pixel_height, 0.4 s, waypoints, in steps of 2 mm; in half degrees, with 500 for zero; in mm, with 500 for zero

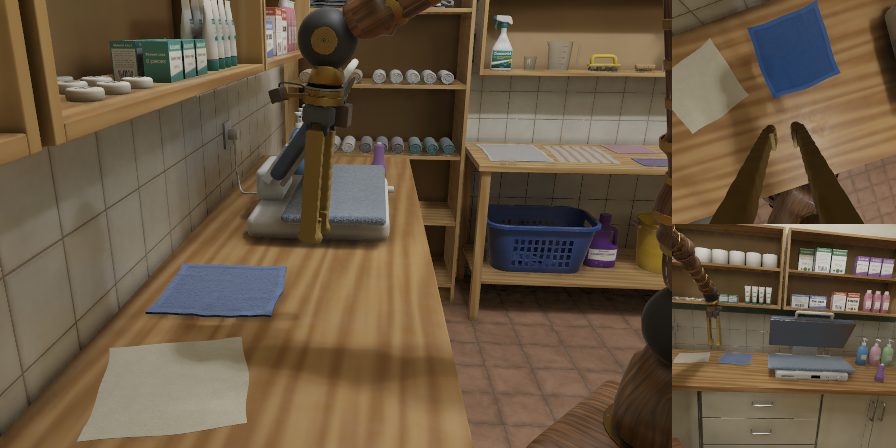R -37 333 965, -7 100 4, 27 -2 96, 28. Camera 1415, 0 32 95, 100 0 0

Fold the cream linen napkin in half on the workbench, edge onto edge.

R270289511498474506500
